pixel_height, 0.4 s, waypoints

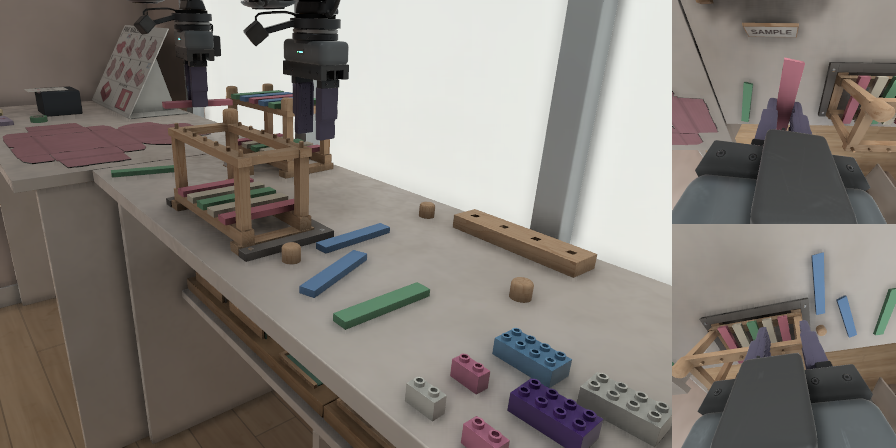R -29 153 779, 0 100 0, 61 0 -79, 44. L -258 150 1015, 0 100 1, 46 1 -89, 21. Base. Camera 308, 1 36 93, 100 -2 0

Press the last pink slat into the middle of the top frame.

R388172113500500500500 L215093186499488499479 B500500500
